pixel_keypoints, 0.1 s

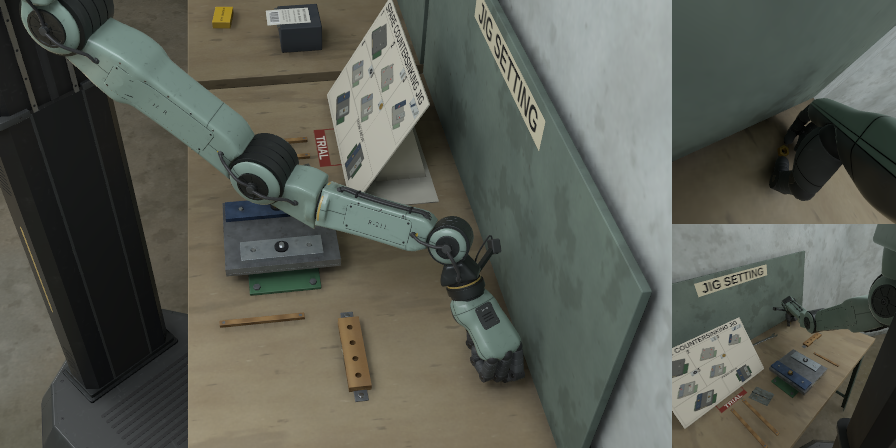R 276 257 1488, 0 72 70, 54 59 -60, 13, tips 22 33 128, 23 79 130, 8 52 89, -13 48 80. Base. Camera 1223, 0 -72 -70

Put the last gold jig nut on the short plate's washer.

R661650502645702503659724500t500500500i500500500m500500500r500500500 B500500500
